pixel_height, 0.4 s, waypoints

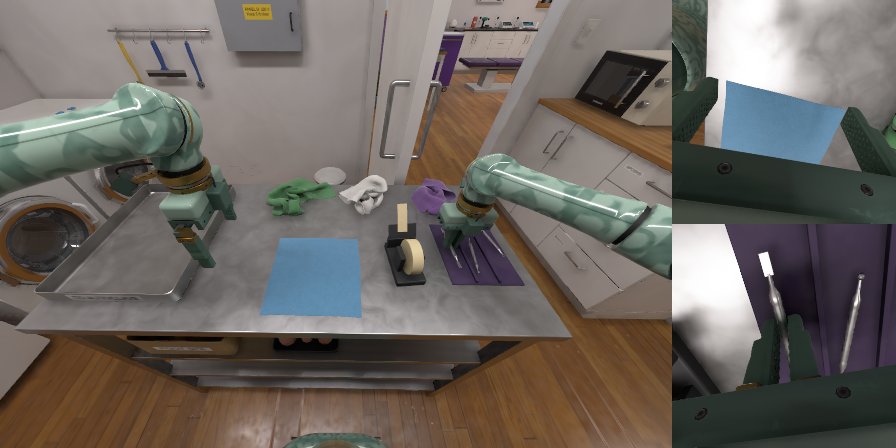R 302 452 381, -1 100 0, 100 1 1, 9. L -223 320 287, 0 100 -1, -1 1 100, 110. Base. Head 0 45. Camera 478, 0 71 71, 100 0 0

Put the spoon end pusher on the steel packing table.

R447226141500447499498 L219235158 B500500500 E500500
